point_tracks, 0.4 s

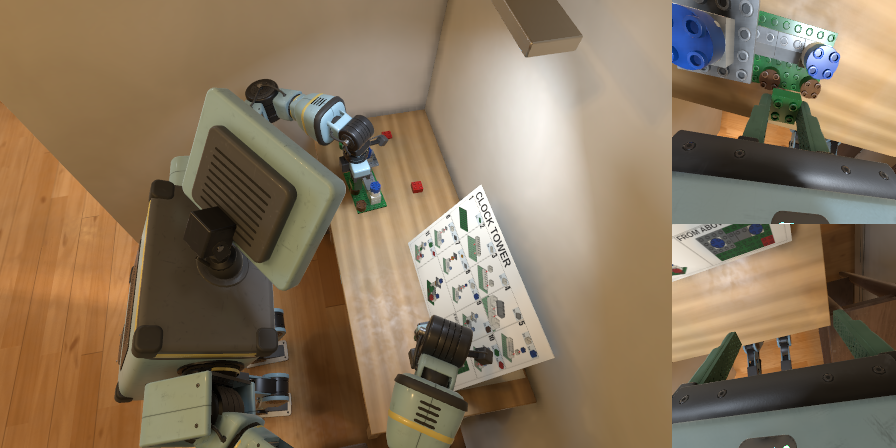R 188 297 875, 3 49 87, 13 86 -49, 110. L 60 -128 1248, 4 50 86, 28 83 -49, 30. Base. Camera 1116, -3 -50 -87
0: (435.3, 352.0, 0.771)
1: (417.9, 334.0, 0.907)
2: (432.3, 397.9, 0.843)
10: (355.1, 154.3, 1.144)
11: (357.5, 186.8, 1.236)
12: (352.5, 173.7, 1.260)
base: (0.000, 0.000, 0.000)

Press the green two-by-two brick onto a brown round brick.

0: (435.4, 351.9, 0.771)
1: (417.9, 334.0, 0.907)
2: (432.4, 397.9, 0.843)
10: (354.5, 156.2, 1.186)
11: (355.1, 183.5, 1.285)
12: (353.1, 178.3, 1.295)
